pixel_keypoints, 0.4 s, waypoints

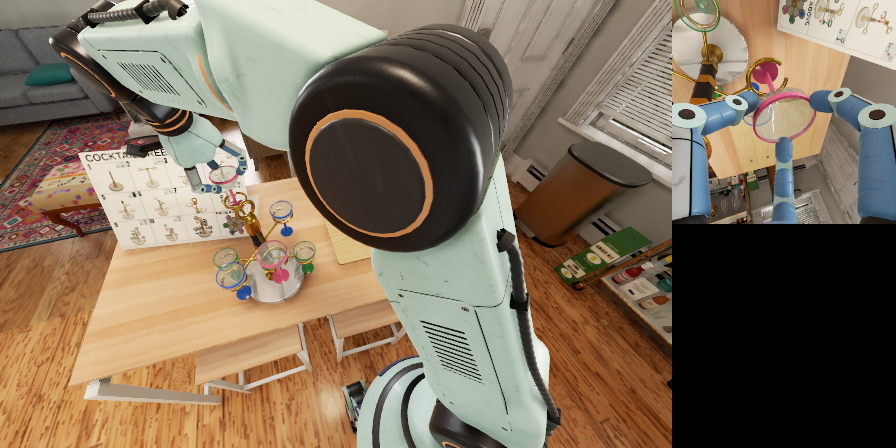R -240 -105 506, 4 35 94, 24 -91 33, 52, tips 0 -33 146, 29 17 146, -29 17 146. Base. Head -16 52. Camera 1550, 0 -62 -79

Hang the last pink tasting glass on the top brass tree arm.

R365404597390467583399435571t500510497i486492495m514492495 B500500500
